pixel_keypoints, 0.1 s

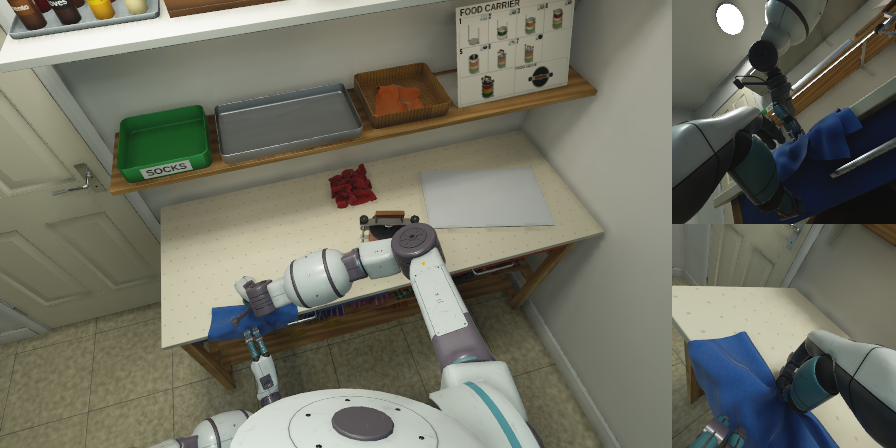R -280 268 1311, 2 58 82, -58 -66 48, 0, tips 22 56 149, 30 68 153, 6 67 153. L -257 397 1283, -39 -46 80, 19 81 56, 94, tips 21 -1 153, 30 -115 155, 6 -115 154. Base. Camera 2036, -2 -58 -81

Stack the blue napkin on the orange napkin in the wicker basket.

R409592498418619498415612498t502513495i499486495m501494498 L431718500427694502416658498t500500500i500499500m500500500 B500500500
